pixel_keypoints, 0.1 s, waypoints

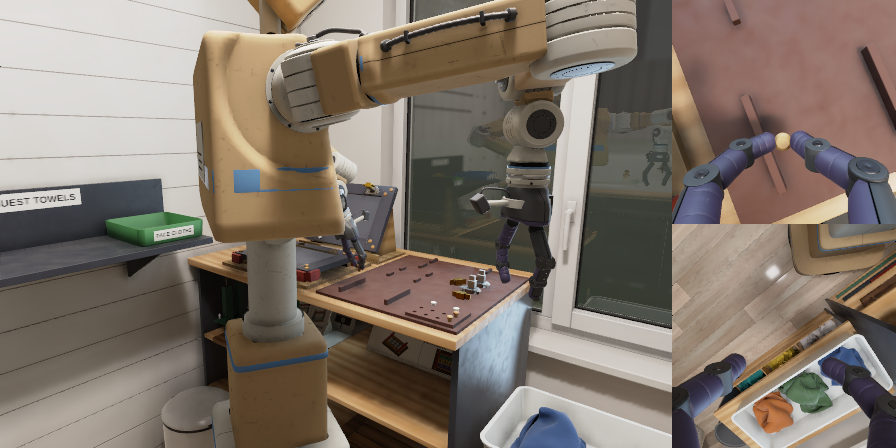R 282 89 681, 0 98 19, -17 -19 97, 61, tips 0 -39 146, 0 38 147. L 66 117 1299, 33 87 35, 49 16 -86, 10, tips 0 13 146, 0 -14 146. Base. Camera 1310, 0 -98 -19

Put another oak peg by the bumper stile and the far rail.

R687469500696596503668574497t500500500i500500500 L489499541502550551498547542t500497499i500505498 B500500500
